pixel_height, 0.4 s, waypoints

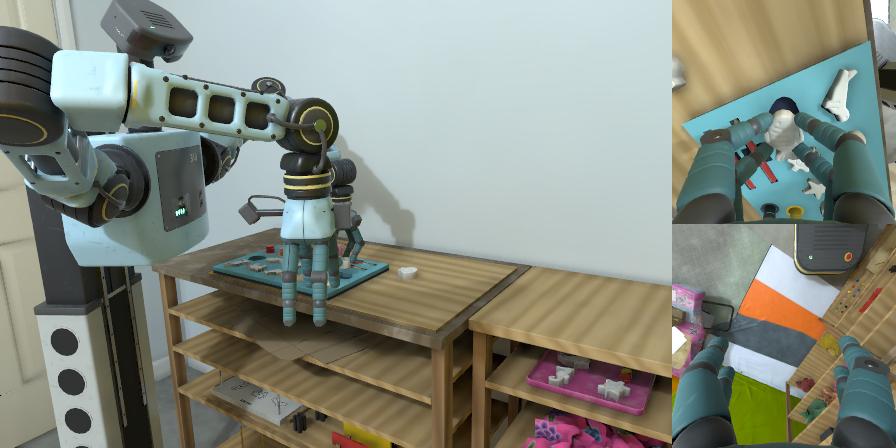R -40 241 643, 0 100 0, 13 0 99, 112, tips 19 -66 131, 19 66 131, -19 66 131, -19 -66 131. L -1 378 1272, 0 100 1, -88 0 -47, 20, tips 19 18 130, 19 -19 131, -19 -19 131, -19 18 130. Base. Camera 452, -1 22 98, 100 4 0

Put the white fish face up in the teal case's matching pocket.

R313294212500500500500i500500500m500500500r500500500 L343264056499509500486t500491497i500515495m500515494r500486495 B500500500
